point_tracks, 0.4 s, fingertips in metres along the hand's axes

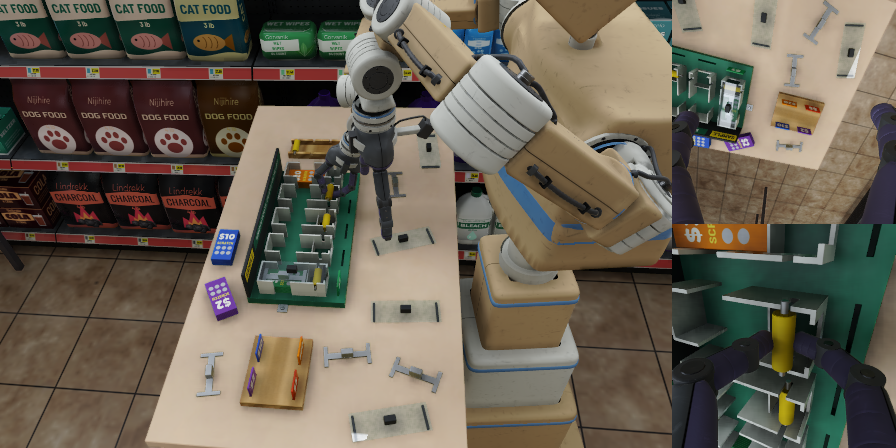R -13 -81 1433, -32 61 72, 94 30 17, 11, tips 0 -15 145, 0 13 146. L 62 -42 918, 6 69 72, 19 71 -68, 126, tips 0 75 146, 0 -74 147. Base. Camera 1051, -6 -69 -72
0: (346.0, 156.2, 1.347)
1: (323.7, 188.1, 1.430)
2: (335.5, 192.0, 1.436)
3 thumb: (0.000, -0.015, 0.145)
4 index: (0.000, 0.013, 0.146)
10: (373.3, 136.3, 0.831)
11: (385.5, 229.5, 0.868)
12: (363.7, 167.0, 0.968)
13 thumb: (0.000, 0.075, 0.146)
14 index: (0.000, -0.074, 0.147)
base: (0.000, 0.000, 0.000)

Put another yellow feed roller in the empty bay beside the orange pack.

0: (346.5, 159.8, 1.355)
1: (326.3, 192.1, 1.439)
2: (333.9, 194.6, 1.442)
3 thumb: (0.000, 0.000, 0.139)
4 index: (0.000, -0.010, 0.135)
10: (373.3, 136.2, 0.831)
11: (385.5, 229.4, 0.868)
12: (363.7, 166.9, 0.968)
